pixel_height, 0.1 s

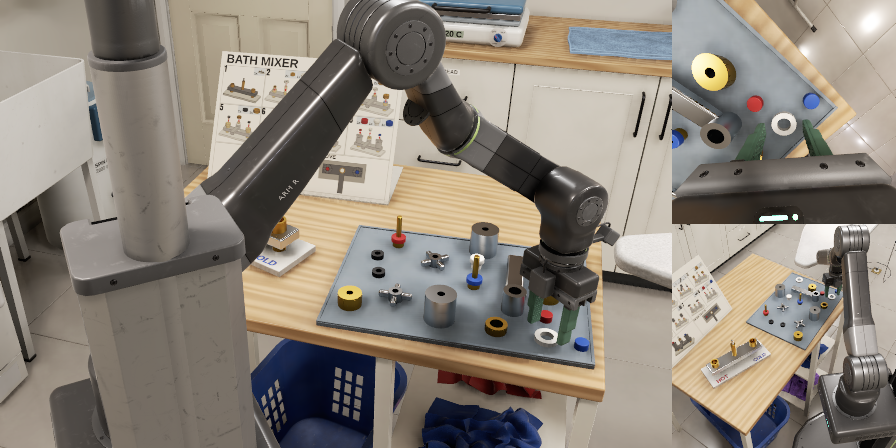R 332 701 871, 0 100 0, 51 0 -86, 52. Base. Camera 737, 0 51 86, 100 0 0

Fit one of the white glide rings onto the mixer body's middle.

R546331023 B500500500
